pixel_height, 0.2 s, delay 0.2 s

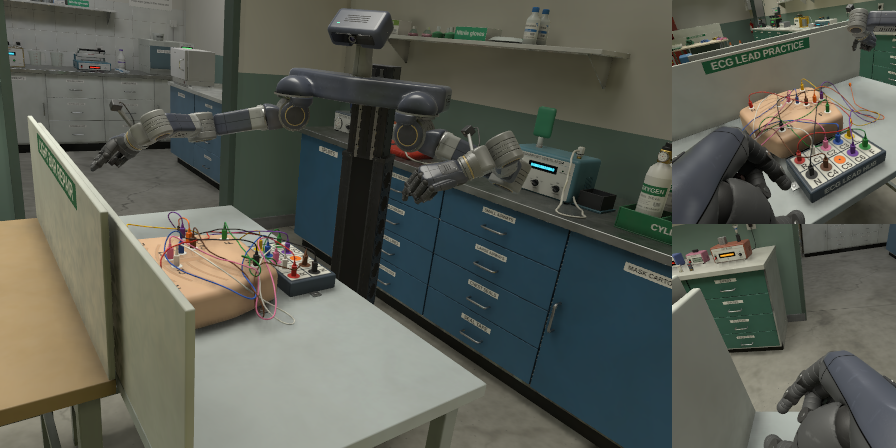R -642 386 1430, -65 71 -28, -39 0 92, 11, tips 14 29 124, 15 66 125, 6 43 74, -10 41 66, -21 39 60. L 220 331 1208, -37 85 38, 89 21 41, 11, tips 15 -29 124, 15 -65 126, 7 -43 74, -10 -41 66, -22 -39 59. Base. Camera 590, 3 33 94, 100 -10 0

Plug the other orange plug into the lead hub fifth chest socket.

R097186145500500500504t501497500i500502500m500500500r500500499l500500500 L412197259500500500501t500500500i499500500m500500500r500500500l501500500 B500500500
